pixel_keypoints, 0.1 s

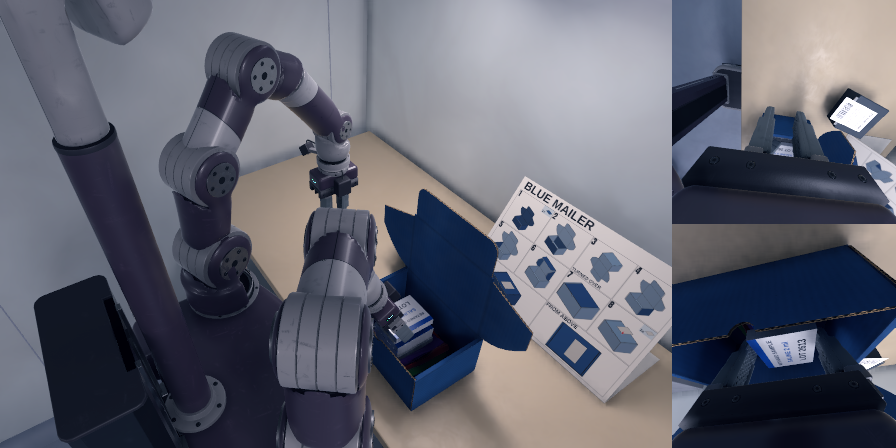R 124 210 1056, 42 51 75, -52 -54 66, 82. L -3 -25 1104, 2 76 65, 85 -35 39, 28. Base. Camera 951, -3 -75 -66

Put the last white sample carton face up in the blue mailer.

R536611503569667505543622500 L497416500507477500489488500
